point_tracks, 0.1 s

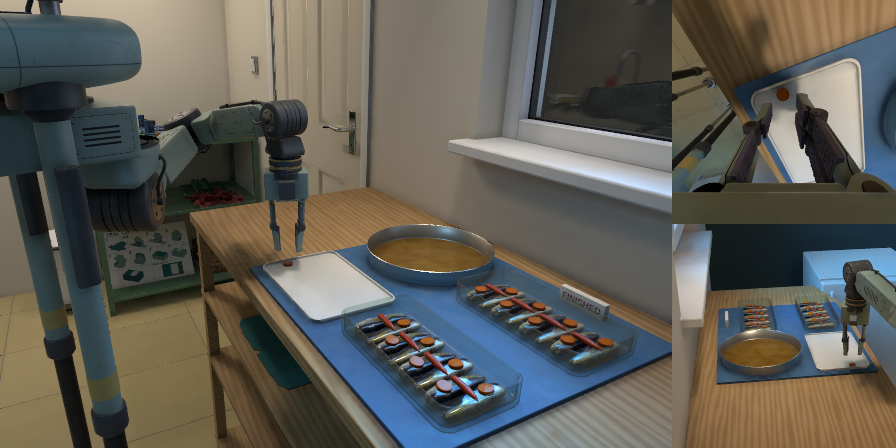R -98 33 1032, 0 94 33, 99 -4 13, 30. Base. Camera 451, 0 -94 -34
0: (285.1, 182.3, 0.992)
1: (274.6, 240.0, 1.029)
2: (299.2, 238.8, 1.035)
base: (0.000, 0.000, 0.000)

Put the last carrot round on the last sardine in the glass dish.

0: (284.5, 183.6, 0.993)
1: (273.9, 241.0, 1.030)
2: (298.5, 239.9, 1.037)
